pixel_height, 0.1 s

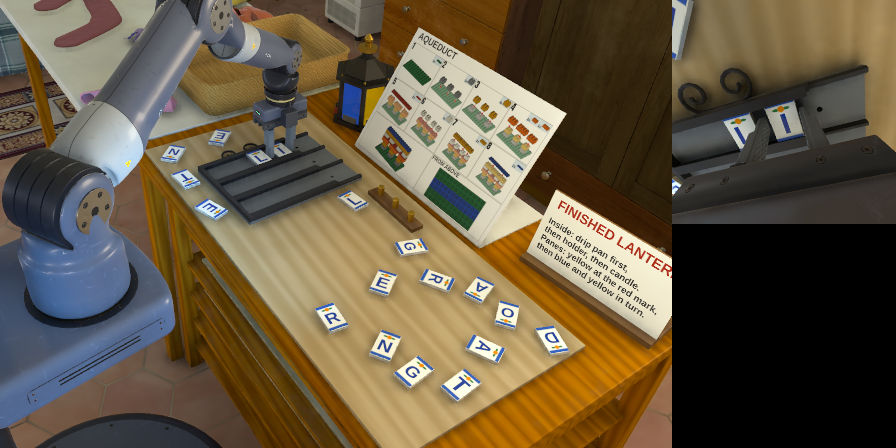R -73 846 1281, 0 100 -1, 79 1 61, 41. Base. Camera 878, 4 64 77, 100 -6 0

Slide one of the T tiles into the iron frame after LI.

R279147032500500500508
